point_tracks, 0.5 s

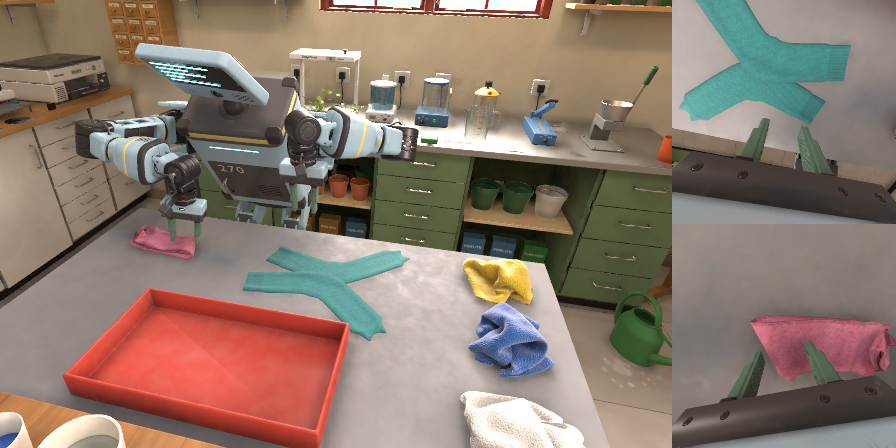R -430 40 1179, -14 86 49, -99 -13 -6, 56. L -81 -45 1062, -1 86 51, -98 -12 18, 41. Base. Camera 1476, 2 -86 -50
0: (182.9, 199.6, 1.120)
1: (198.0, 238.5, 1.182)
2: (171.0, 235.1, 1.177)
10: (302.4, 162.0, 1.002)
11: (292.3, 204.3, 1.068)
12: (314.9, 207.1, 1.057)
base: (0.000, 0.000, 0.000)

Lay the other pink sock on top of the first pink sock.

0: (184.5, 207.6, 1.132)
1: (199.4, 245.7, 1.194)
2: (172.7, 242.4, 1.189)
10: (302.4, 162.0, 1.002)
11: (292.3, 204.4, 1.068)
12: (314.9, 207.1, 1.057)
